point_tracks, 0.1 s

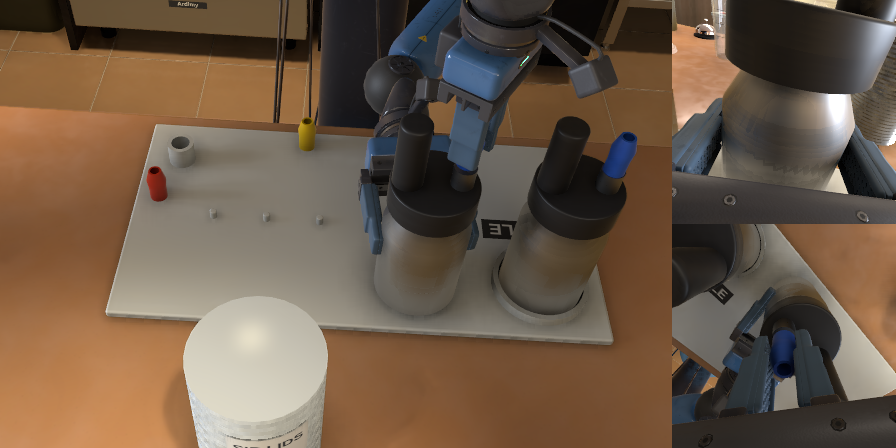R 127 -74 727, -5 65 76, -56 61 -55, 21. L 93 13 835, 10 81 -57, -99 4 -10, 91. Camera 736, 5 -64 -76
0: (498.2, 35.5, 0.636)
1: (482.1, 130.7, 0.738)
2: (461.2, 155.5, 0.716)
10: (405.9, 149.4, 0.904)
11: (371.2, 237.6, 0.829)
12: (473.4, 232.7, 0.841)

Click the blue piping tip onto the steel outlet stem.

0: (492.9, 53.9, 0.648)
1: (472.2, 150.8, 0.745)
2: (462.1, 162.9, 0.734)
10: (405.4, 151.5, 0.908)
11: (374.7, 239.8, 0.834)
12: (467.9, 235.6, 0.845)
